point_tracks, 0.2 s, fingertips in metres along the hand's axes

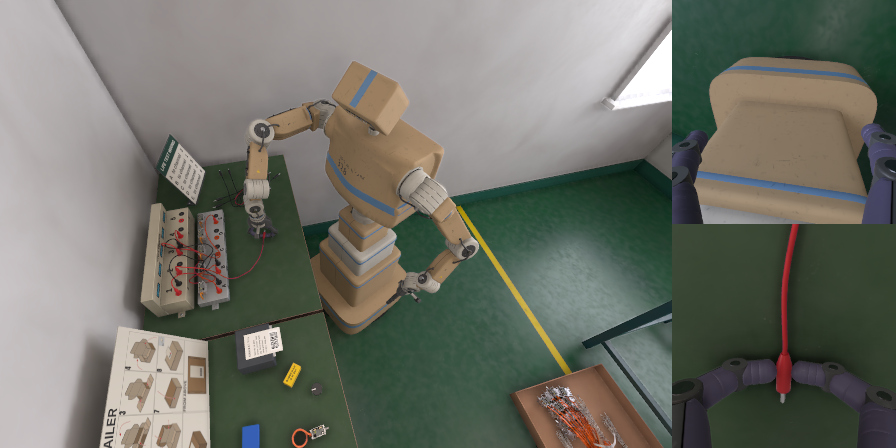R -305 55 1323, -2 56 83, -100 -1 -2, 10, tips 0 -14 129, 0 13 130. L 305 328 1505, -7 37 93, -74 61 -30, 126, tips 0 75 146, 0 -74 147. Base. Camera 1890, 2 -61 -80
0: (258.2, 219.7, 1.224)
1: (266.9, 235.9, 1.323)
2: (259.8, 235.9, 1.322)
3 thumb: (0.000, -0.014, 0.129)
4 index: (0.000, 0.013, 0.130)
10: (404.7, 286.2, 1.394)
11: (387.6, 301.0, 1.483)
12: (408.0, 280.7, 1.526)
13 thumb: (0.000, 0.075, 0.146)
14 index: (0.000, -0.074, 0.147)
base: (0.000, 0.000, 0.000)

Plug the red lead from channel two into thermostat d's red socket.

0: (258.4, 220.0, 1.226)
1: (266.3, 236.0, 1.325)
2: (260.7, 236.0, 1.325)
3 thumb: (0.000, -0.011, 0.130)
4 index: (0.000, 0.009, 0.131)
